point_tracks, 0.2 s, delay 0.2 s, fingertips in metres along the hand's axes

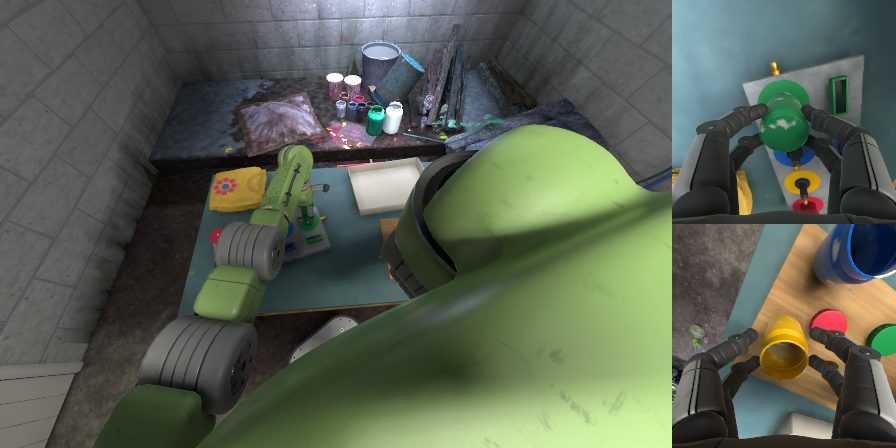R 553 31 817, 0 49 87, -82 51 -28, 57, tips 19 -37 147, 18 36 147, -18 36 146, -18 -37 147. L -110 -48 831, 0 50 87, 9 86 -50, 34, tips 19 25 146, 18 -25 146, -18 -26 146, -18 27 146. Base. Head -37 60. Camera 800, 0 -49 -87
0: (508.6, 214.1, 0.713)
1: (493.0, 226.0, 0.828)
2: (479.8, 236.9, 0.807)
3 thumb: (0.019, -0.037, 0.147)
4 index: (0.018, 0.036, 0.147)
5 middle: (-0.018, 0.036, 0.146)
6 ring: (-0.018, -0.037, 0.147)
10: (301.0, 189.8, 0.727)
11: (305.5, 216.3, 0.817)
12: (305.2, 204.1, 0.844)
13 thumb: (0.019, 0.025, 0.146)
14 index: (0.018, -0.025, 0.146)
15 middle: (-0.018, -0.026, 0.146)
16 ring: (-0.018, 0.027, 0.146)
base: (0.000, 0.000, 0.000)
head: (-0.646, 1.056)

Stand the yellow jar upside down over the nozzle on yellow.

0: (508.1, 214.2, 0.714)
1: (490.9, 227.4, 0.827)
2: (481.2, 235.5, 0.811)
3 thumb: (0.019, -0.028, 0.146)
4 index: (0.018, 0.028, 0.147)
5 middle: (-0.018, 0.028, 0.147)
6 ring: (-0.018, -0.028, 0.146)
10: (300.8, 189.6, 0.726)
11: (305.3, 216.3, 0.817)
12: (305.0, 203.7, 0.844)
13 thumb: (0.018, 0.026, 0.145)
14 index: (0.018, -0.026, 0.146)
15 middle: (-0.018, -0.027, 0.146)
16 ring: (-0.018, 0.028, 0.146)
